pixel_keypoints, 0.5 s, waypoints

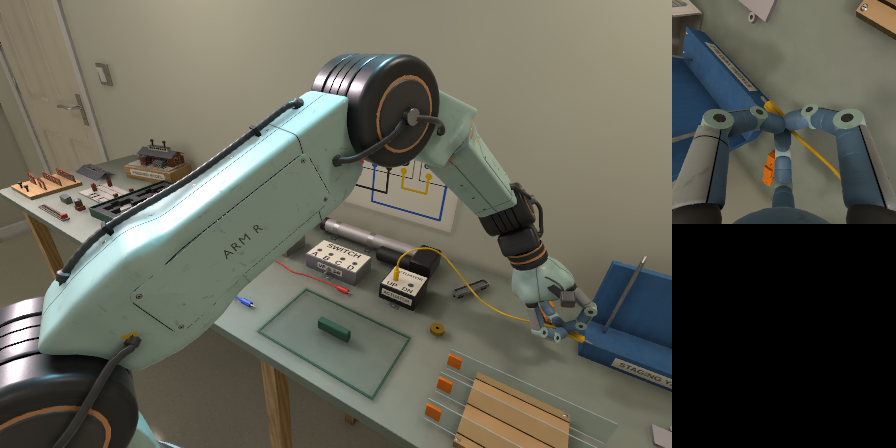R 406 192 619, 50 86 13, -71 31 63, 1, tips 0 -7 130, 8 4 133, -9 4 133. Base. Camera 1391, 2 -87 -49

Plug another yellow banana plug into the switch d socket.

R695539454722630470711630466t500507496i485492488m514494489 B500500500
